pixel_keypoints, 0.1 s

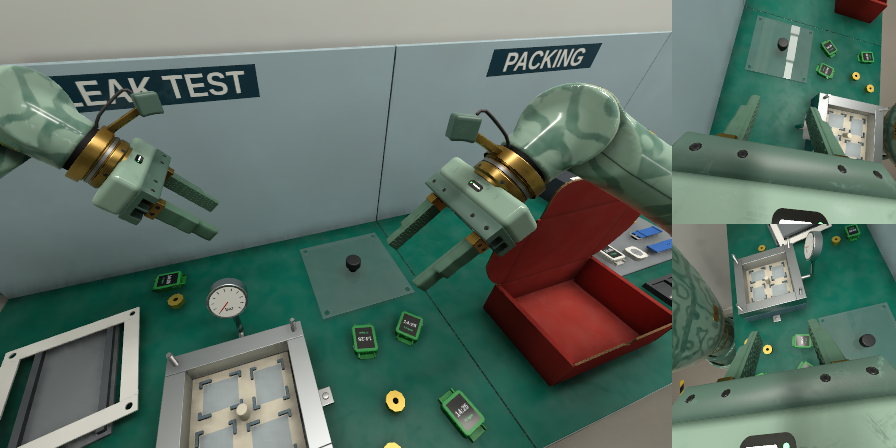R 91 41 346, -69 67 28, -29 -61 74, 60. L -186 -12 412, 62 47 63, 31 60 -74, 60. Base. Camera 475, 0 -77 -63

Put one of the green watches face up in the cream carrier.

R655446501 L262433537357519514360470523
